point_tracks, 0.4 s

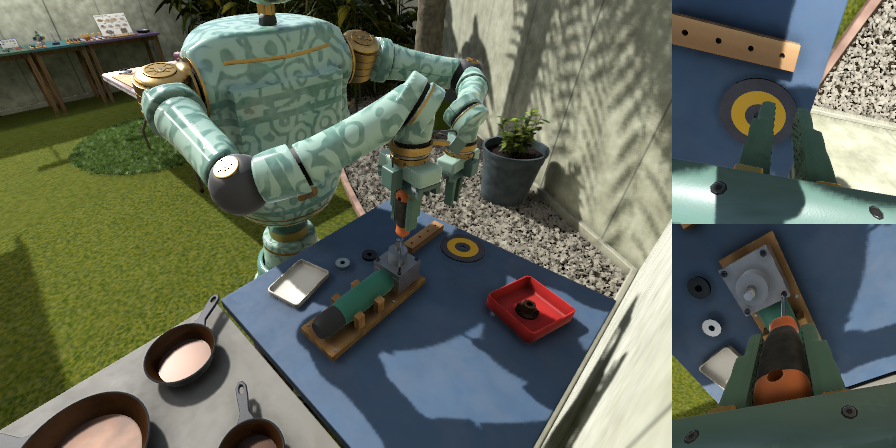R 125 -11 644, 4 81 58, 50 49 -72, 30. L 291 -65 872, 5 81 58, 73 -42 53, 16. Base. Camera 585, -5 -81 -58
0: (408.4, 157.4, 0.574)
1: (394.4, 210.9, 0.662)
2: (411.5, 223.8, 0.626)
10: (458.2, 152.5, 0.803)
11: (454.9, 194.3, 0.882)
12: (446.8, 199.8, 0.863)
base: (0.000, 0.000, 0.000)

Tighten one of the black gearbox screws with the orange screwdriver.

0: (408.3, 161.3, 0.578)
1: (401.4, 217.2, 0.656)
2: (404.0, 223.4, 0.640)
